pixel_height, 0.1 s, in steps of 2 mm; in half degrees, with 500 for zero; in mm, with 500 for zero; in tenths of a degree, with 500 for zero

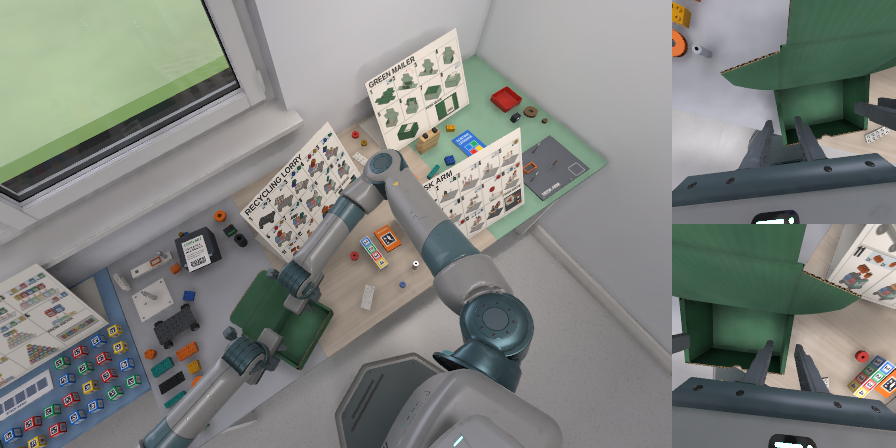R -163 1096 243, 1 100 1, 51 -1 86, 40. L -256 1077 84, 6 99 9, 51 -11 85, 40. Base. Camera 1197, -7 91 41, 100 8 0

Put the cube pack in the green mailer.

R314289071500500500501 L276354069500500500500 B500500500
